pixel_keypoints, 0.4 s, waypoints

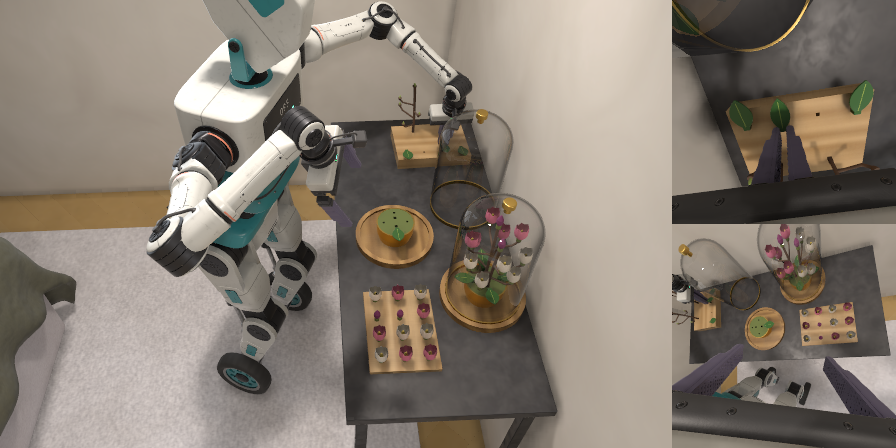R 30 -67 1241, 34 38 86, -15 92 -35, 128. L 350 -270 1904, 0 46 89, -100 7 -4, 9. Base. Camera 1336, -1 -66 -75

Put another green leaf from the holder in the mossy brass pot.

R493412500 L614303451605341454611342453 B500500500
